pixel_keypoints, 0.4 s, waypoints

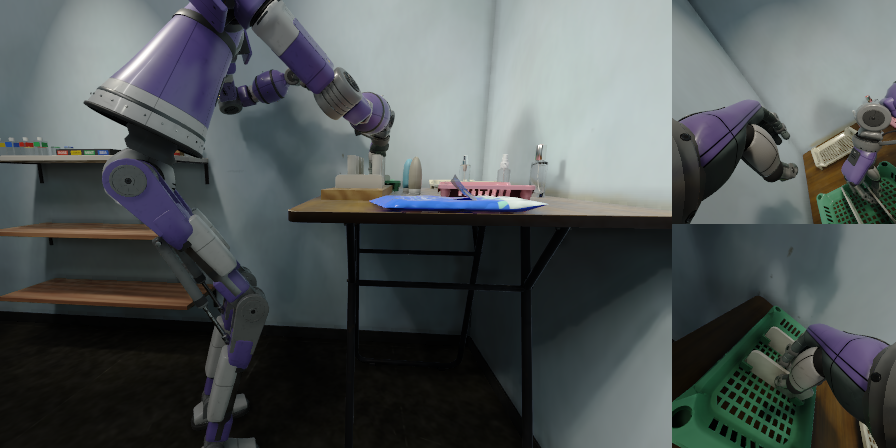R 144 -174 1135, 2 98 18, 4 -18 98, 0, tips 15 39 124, 24 54 125, 6 53 126, -10 43 56. L 31 -480 1180, 57 82 7, -81 55 17, 40, tips 15 -20 124, 24 -75 125, 6 -75 125, -10 -40 66. Base. Camera 806, 0 -99 -16

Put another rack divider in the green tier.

R537384502537432496537431506t501517494i498491496m500491495r500500500 L490276501502322500512310501t500500500i500500500m500501500r500500500 B500500500
